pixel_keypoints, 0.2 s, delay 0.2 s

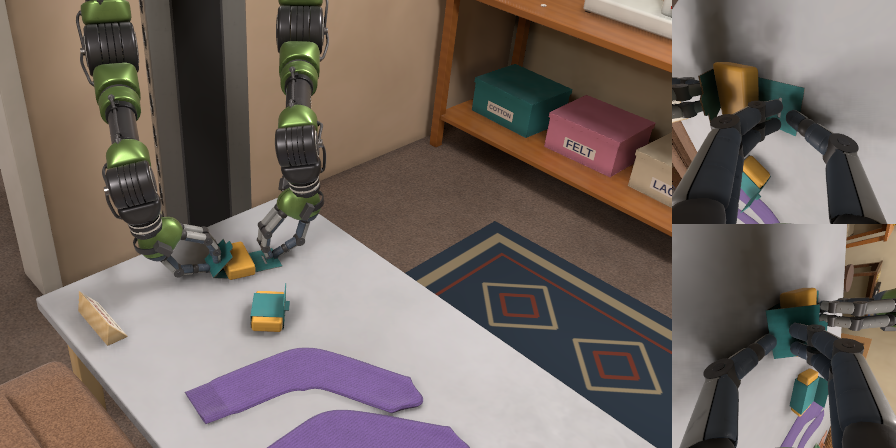R -248 70 1549, 68 38 63, 63 -75 -22, 14, tips 0 -17 146, 12 14 146, -12 14 146. L -127 52 1600, -49 81 33, 78 24 58, 4, tips 0 11 145, 12 -10 147, -12 -10 147. Base. Camera 981, 4 -82 -57

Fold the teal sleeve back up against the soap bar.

R328508498374551498382535498t500502499i500500500m500500500 L465467502443542504429537501t500509503i500500500m500500500 B500500500
